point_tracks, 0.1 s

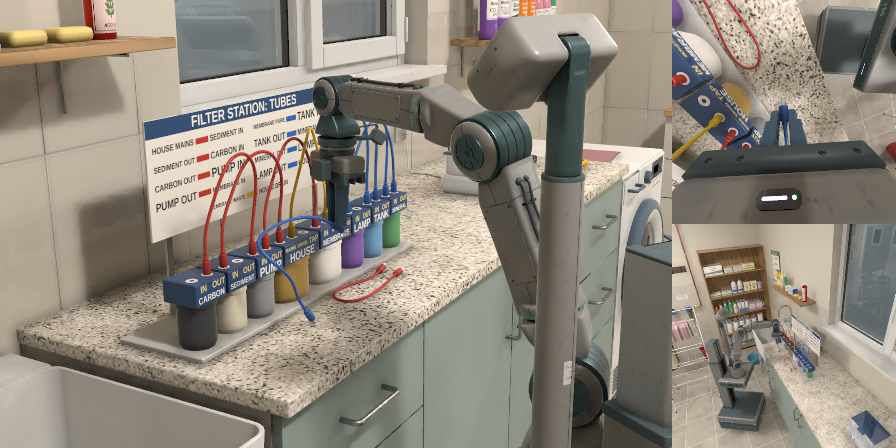R 2 -9 1660, 0 97 26, 57 21 -80, 12. Base. Camera 1523, -2 -96 -26
0: (336.1, 152.9, 1.629)
1: (331.3, 216.0, 1.673)
2: (341.4, 219.6, 1.647)
base: (0.000, 0.000, 0.000)

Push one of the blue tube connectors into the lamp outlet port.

0: (363.1, 126.9, 1.664)
1: (345.9, 189.5, 1.690)
2: (350.9, 191.7, 1.673)
